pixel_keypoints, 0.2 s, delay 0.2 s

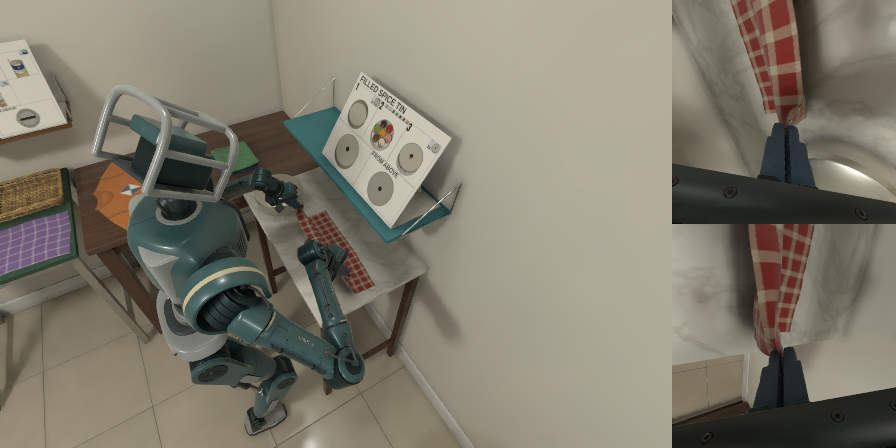R 30 151 1141, 47 34 82, 49 -87 8, 2. L -150 -70 1349, 47 37 80, -88 27 39, 2. Base. Camera 1084, 1 -67 -74

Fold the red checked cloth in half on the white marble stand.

R488571539496596534498591537 L441468527450495523453496527 B500500500
